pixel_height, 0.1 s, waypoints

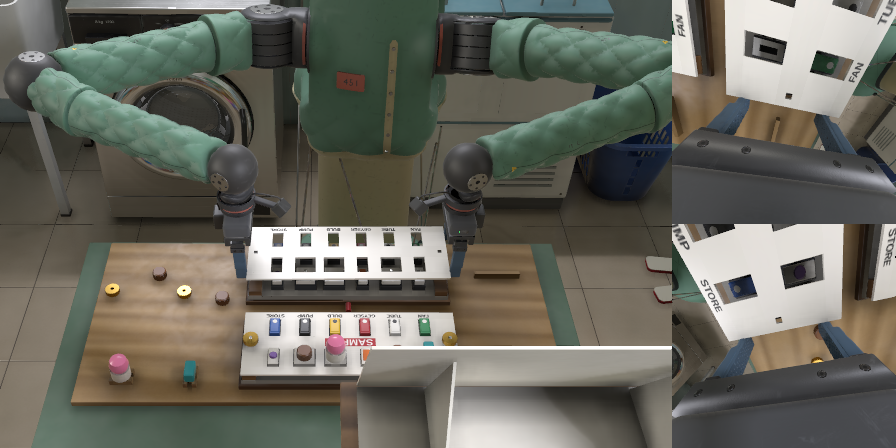R -158 1151 1149, 3 100 1, 2 1 -100, 91. L 242 1149 1156, -3 100 -1, -2 1 100, 91. Base. Camera 1232, 1 68 73, 100 -2 0

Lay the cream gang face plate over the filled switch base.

R246252080499499498499 L447252081501500502499 B500500499
